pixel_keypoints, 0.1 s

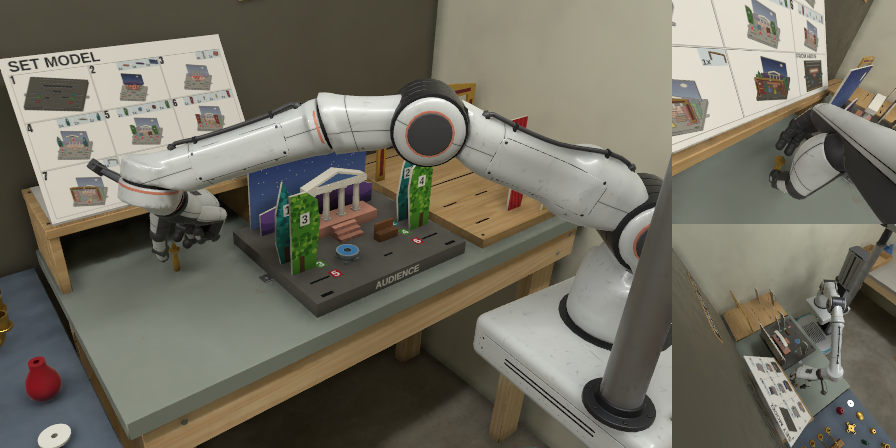R -317 41 1116, -31 71 63, 43 -49 76, 38, tips 21 37 177, 33 96 178, 9 96 178, -14 57 94, -30 55 85. Base. Camera 1436, 1 -88 -48

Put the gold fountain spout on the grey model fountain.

R349477509329556507349530510t500500500i500500500m500500500r500500500l500500500 B500500500
